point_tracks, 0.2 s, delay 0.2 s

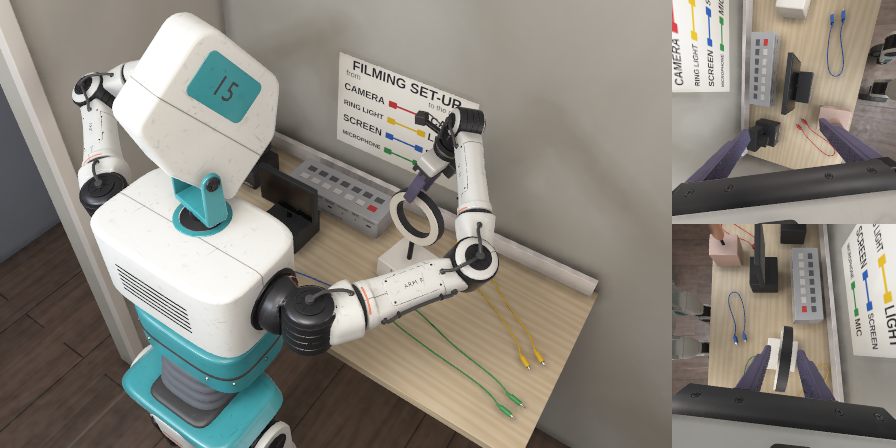R 193 -79 1412, -26 47 84, 70 -50 50, 48. L -222 -239 1456, 16 46 87, -32 86 -40, 128. Base. Camera 2049, 2 -69 -72
0: (437.1, 161.4, 1.312)
1: (407.2, 196.6, 1.395)
2: (425.4, 183.1, 1.430)
10: (228.9, 93.1, 1.352)
11: (232.3, 149.7, 1.427)
12: (255.6, 101.6, 1.486)
base: (0.000, 0.000, 0.000)

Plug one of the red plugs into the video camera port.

0: (437.9, 157.2, 1.303)
1: (407.8, 192.9, 1.387)
2: (426.1, 179.4, 1.421)
10: (229.0, 93.0, 1.351)
11: (232.3, 149.6, 1.427)
12: (255.7, 101.6, 1.486)
